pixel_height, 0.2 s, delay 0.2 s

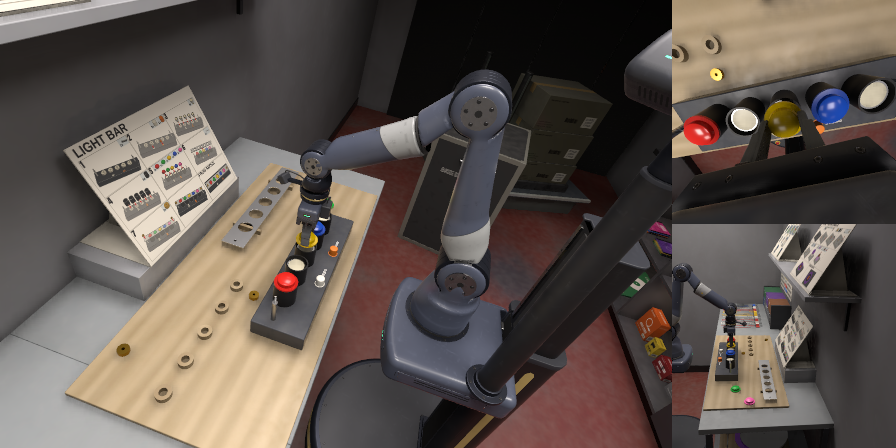R 38 642 719, 0 100 0, 20 0 98, 40. Base. Camera 795, 11 63 77, 99 -17 0

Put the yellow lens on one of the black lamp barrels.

R307236145500500500486 B500500500
